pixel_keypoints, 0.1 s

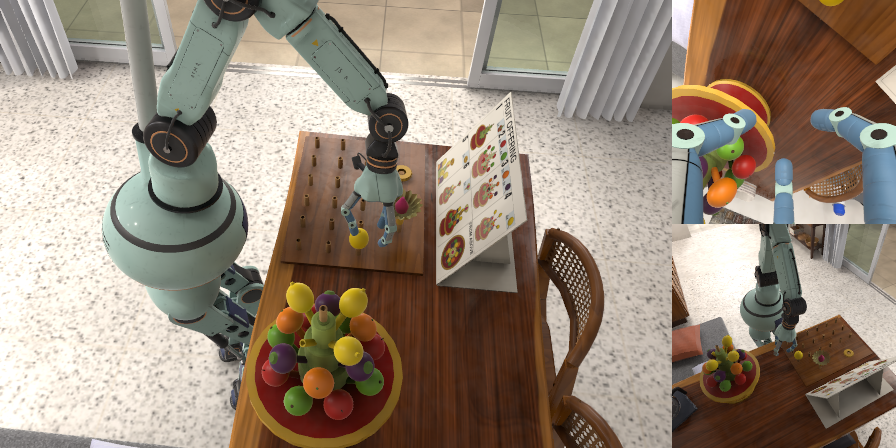R 77 14 1263, -7 83 55, 100 8 1, 57, tips 0 -37 147, 32 18 146, -32 18 147. Base. Camera 1997, 1 -64 -77

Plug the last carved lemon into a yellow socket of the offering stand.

R536425554513496550550501549i500500500m500500500 B500500500
